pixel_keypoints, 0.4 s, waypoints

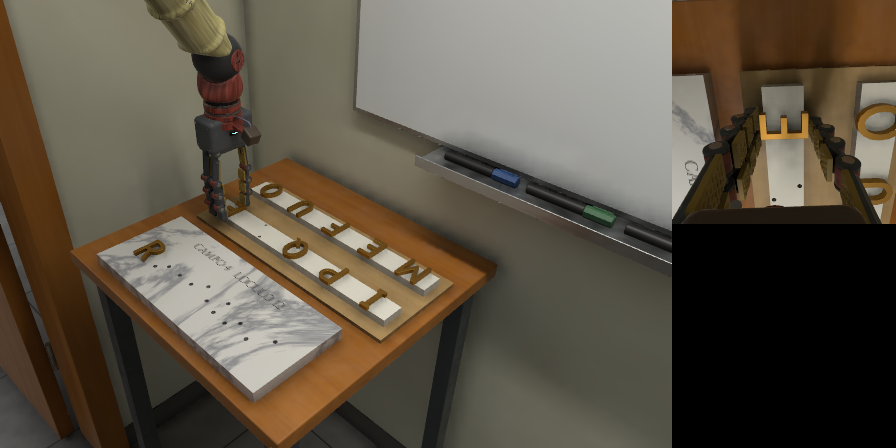R -198 -42 1105, -2 83 56, 69 -39 61, 49. Camera 633, 2 -83 -56

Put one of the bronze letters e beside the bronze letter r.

R387362481380458485403443478
